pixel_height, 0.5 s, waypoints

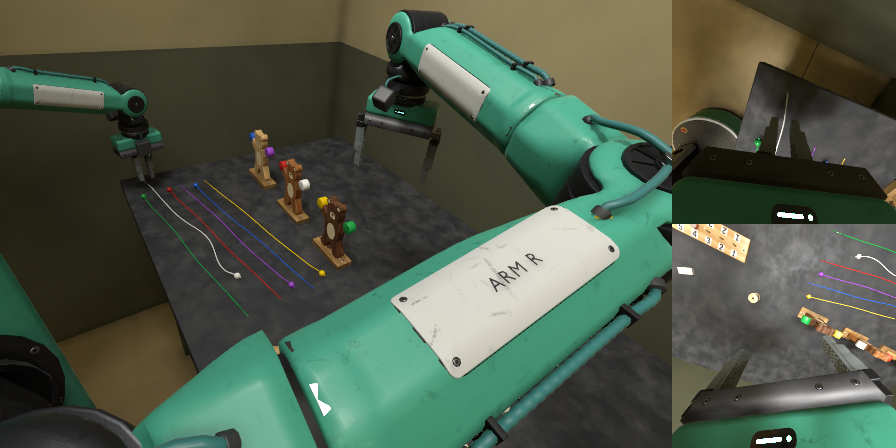R 129 306 580, 0 100 0, -93 0 36, 110. L -476 559 881, 0 100 -1, 69 0 72, 17. Camera 596, 6 61 79, 100 -10 0

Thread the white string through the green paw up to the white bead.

R389165290500500500500 L150185008501499500500
